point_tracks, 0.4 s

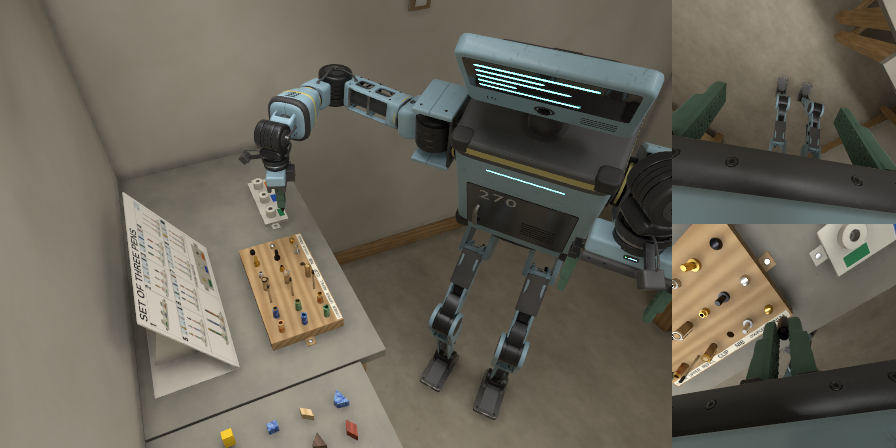R -149 -63 1287, 3 73 68, -1 -68 73, 12. L 408 110 712, 2 73 68, -85 -34 40, 110. Base. Camera 988, -2 -73 -68
0: (275.6, 164.2, 1.205)
1: (280.0, 203.8, 1.275)
2: (280.9, 196.3, 1.298)
10: (636.8, 239.6, 0.630)
11: (559.5, 278.9, 0.738)
12: (652.1, 313.6, 0.686)
base: (0.000, 0.000, 0.000)

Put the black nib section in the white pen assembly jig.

0: (263.1, 147.4, 1.283)
1: (268.0, 184.4, 1.357)
2: (268.7, 180.0, 1.372)
10: (636.8, 239.4, 0.630)
11: (559.5, 278.8, 0.738)
12: (652.2, 313.5, 0.686)
